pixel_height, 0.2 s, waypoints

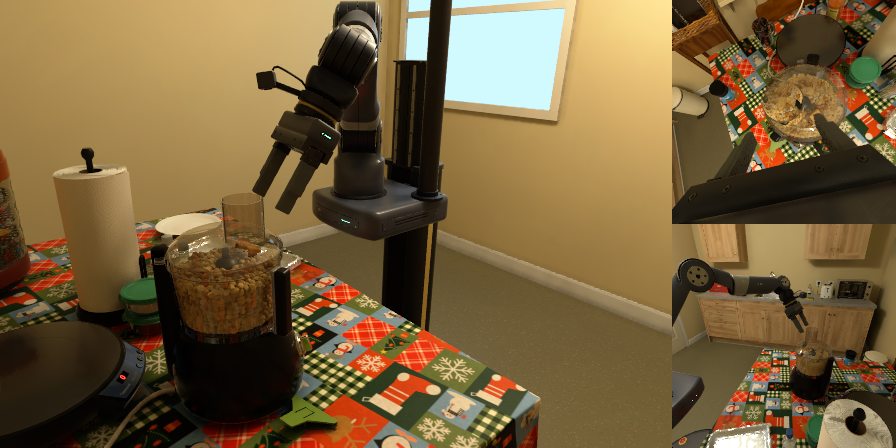R -90 196 656, -48 84 -26, -48 0 88, 84. Camera 535, 0 34 94, 100 0 0

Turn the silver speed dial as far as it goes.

R303204322498508506497
